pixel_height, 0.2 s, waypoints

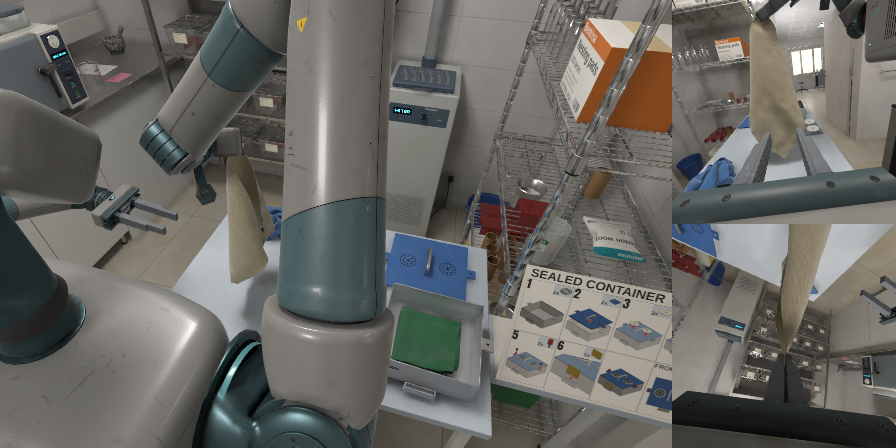R -218 414 699, 3 50 87, -100 8 -1, 2. L -432 677 736, 95 17 -25, -25 0 -97, 45. Base. Camera 912, 1 68 74, 100 -2 0

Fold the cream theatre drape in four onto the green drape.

R225142498500501484501 L166222236500500501500 B500500500
